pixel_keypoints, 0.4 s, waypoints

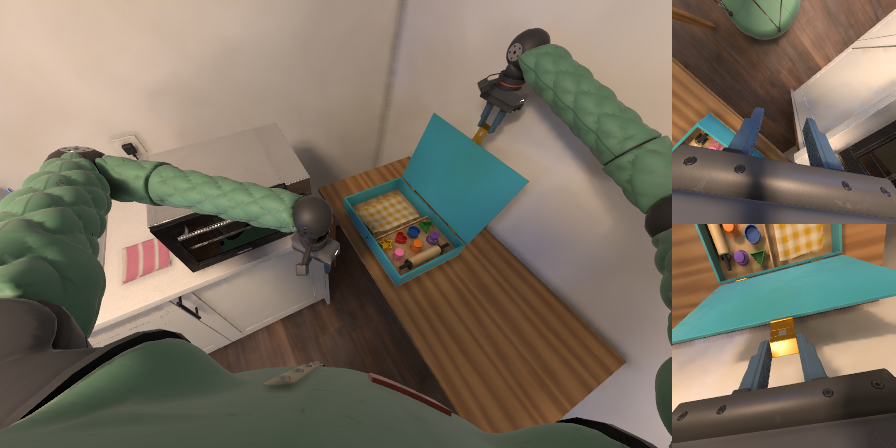R 483 -313 791, 0 60 80, -45 -71 54, 32. L -49 110 677, 0 60 80, -89 -37 28, 50. Base. Camera 872, 0 -60 -80

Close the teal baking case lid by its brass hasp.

R666294490650358495641349489 L478523501 B500500500
